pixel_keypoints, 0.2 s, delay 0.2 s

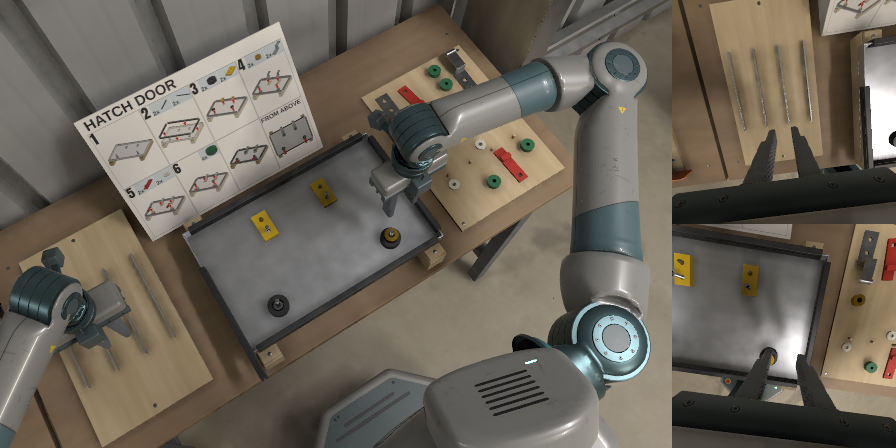R 122 -40 1136, -1 37 93, 84 -50 21, 42. L -385 193 1035, 0 37 93, 84 -50 20, 26. Base. Camera 1169, 0 -37 -93

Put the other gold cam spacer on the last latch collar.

R588346565566404559592382559 L253640500291652500267673500 B500500500
